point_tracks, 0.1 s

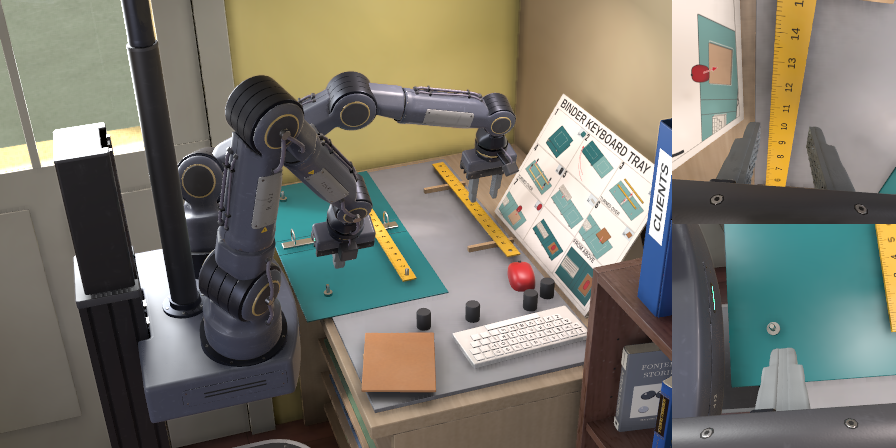R 6 72 1825, -8 53 84, 96 -18 20, 0. L 328 -67 2094, -1 72 70, -96 18 -21, 39. Base. Camera 1111, -6 -86 -51
0: (343.4, 227.6, 1.724)
1: (333.1, 260.9, 1.823)
2: (343.0, 259.0, 1.827)
10: (488.9, 151.6, 2.011)
11: (469.7, 195.3, 2.088)
12: (494.4, 190.6, 2.100)
base: (0.000, 0.000, 0.000)

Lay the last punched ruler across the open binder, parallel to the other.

10: (487.1, 158.5, 2.024)
11: (468.2, 201.9, 2.101)
12: (492.8, 197.3, 2.113)
